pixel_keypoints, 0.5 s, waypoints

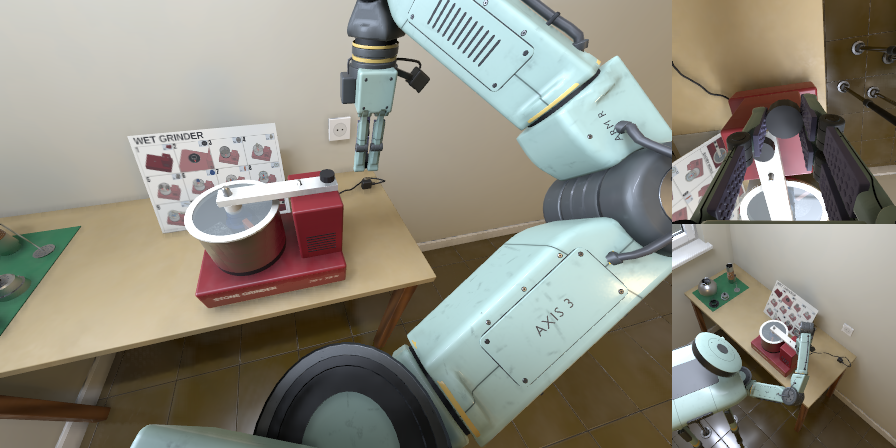R 55 -130 430, 1 68 73, 8 73 -68, 30. Base. Head 8 47. Camera 1346, 0 -68 -73

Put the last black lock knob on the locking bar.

R475300534475395514484408540 B500500500 E501500
